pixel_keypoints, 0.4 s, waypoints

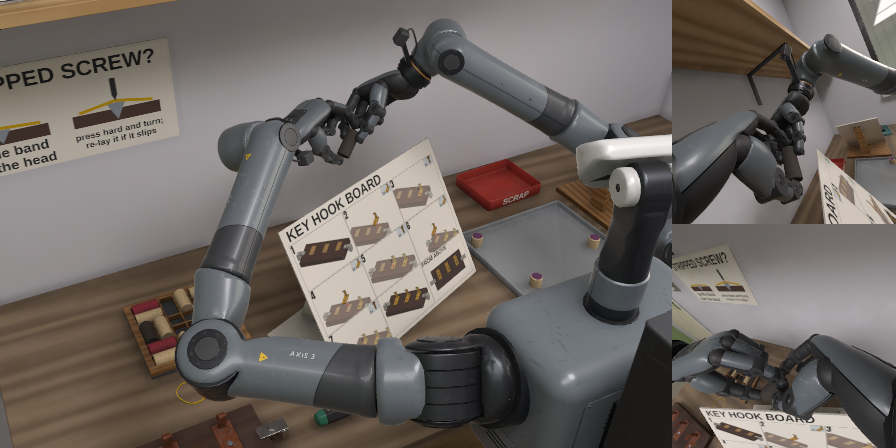R 33 -161 1368, -42 90 -11, -59 -18 78, 9, tips 16 28 123, 25 62 125, 6 45 63, -13 42 57. L 12 -149 1352, 56 34 76, -29 93 -21, 33, tips 17 -11 124, 26 -79 125, 6 -44 74, -13 -40 66. Base. Camera 1793, 1 -80 -60

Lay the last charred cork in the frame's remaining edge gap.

R545276500520365503514363497t502508498i499492497m500500500r500501500 L466326500501391501509354500t500496500i500501500m500500500r500500500 B500500500
